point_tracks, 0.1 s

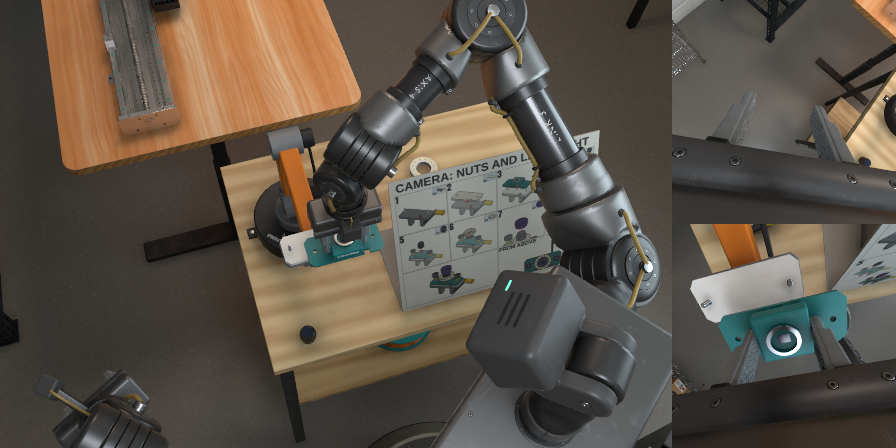R 14 27 1166, 0 48 88, 96 -25 13, 53. L -341 240 953, -47 -1 88, 69 -63 35, 60. Base. Camera 1308, 0 -48 -87
0: (343.6, 203.2, 1.061)
1: (322.3, 244.6, 1.161)
2: (363.6, 233.7, 1.171)
10: (104.8, 418.9, 0.847)
11: (113.1, 375.3, 0.967)
12: (66.4, 416.9, 0.939)
base: (0.000, 0.000, 0.000)

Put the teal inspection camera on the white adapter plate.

0: (325.4, 195.5, 1.070)
1: (308.5, 236.4, 1.171)
2: (344.1, 227.1, 1.179)
10: (104.8, 418.5, 0.847)
11: (113.1, 375.1, 0.967)
12: (66.5, 416.6, 0.939)
